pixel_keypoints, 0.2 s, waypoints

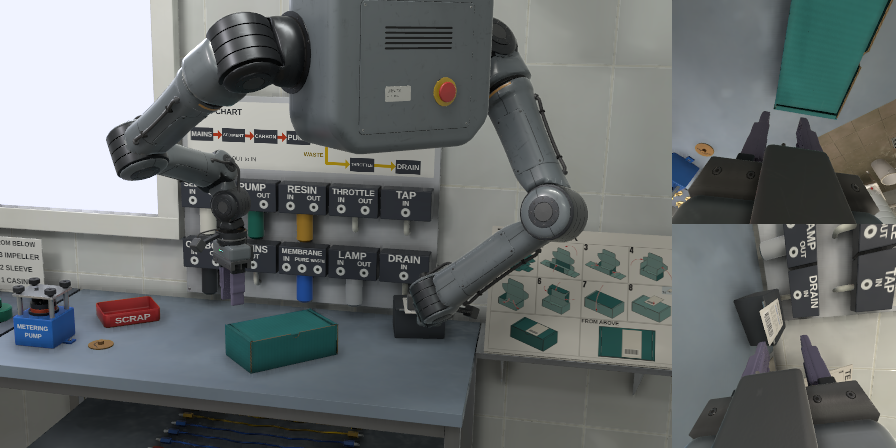R 200 169 1926, 2 2 100, 1 -100 2, 46. L -228 159 1899, -1 97 23, 53 20 -83, 40. Base. Camera 731, 1 -97 -23

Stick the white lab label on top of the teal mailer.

R590644518585642518586612515 L395528500398608509395605491 B500500500
